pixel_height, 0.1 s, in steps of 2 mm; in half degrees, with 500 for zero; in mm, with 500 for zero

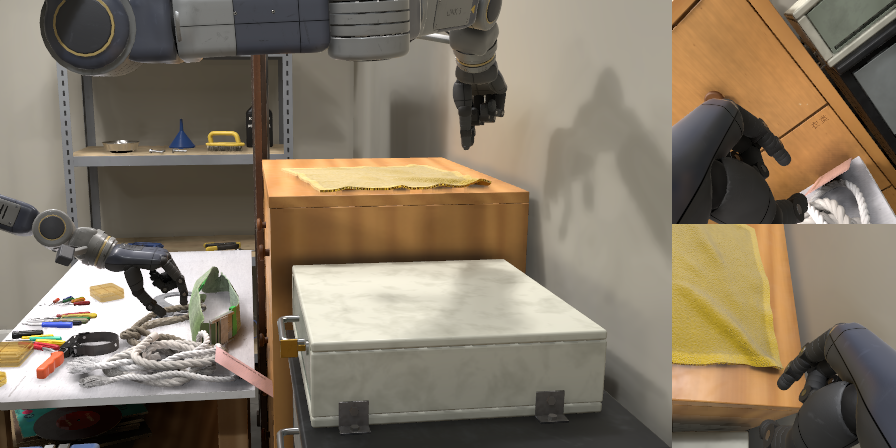R 217 93 1203, 1 100 4, 31 -5 95, 17, tips 15 24 124, 15 69 125, 6 43 74, -10 40 66, -22 39 60. L -292 387 1243, 45 89 4, -89 45 -8, 15, tips 15 -26 124, 16 -69 125, 6 -43 74, -9 -40 66, -21 -39 59. Camera 1236, 0 19 98, 100 0 0

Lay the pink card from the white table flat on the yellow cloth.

R467138571500500500501t500500500i500500500m500500500r500500500l500500500 L179314414500499499499t500500500i500501500m500500500r500500500l499500500
